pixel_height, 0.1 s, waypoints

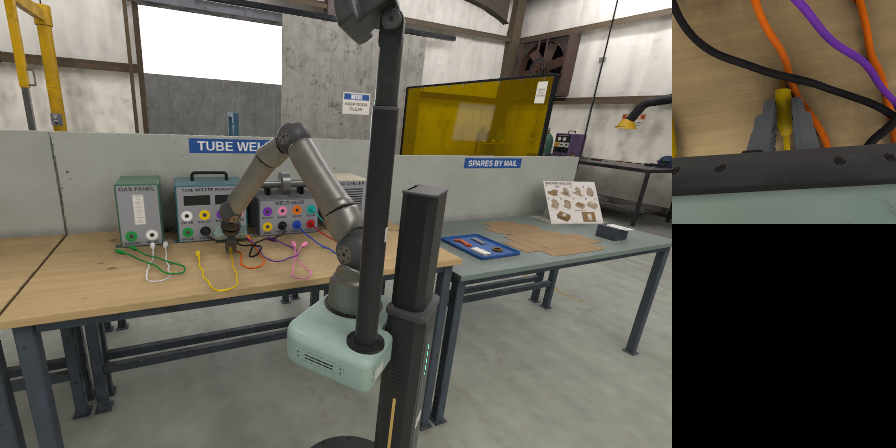R -385 512 1325, -18 82 54, 95 0 32, 14. Base. Camera 530, 1 28 96, 100 -5 0

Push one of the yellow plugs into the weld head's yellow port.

R224249019500499500486 B500500500
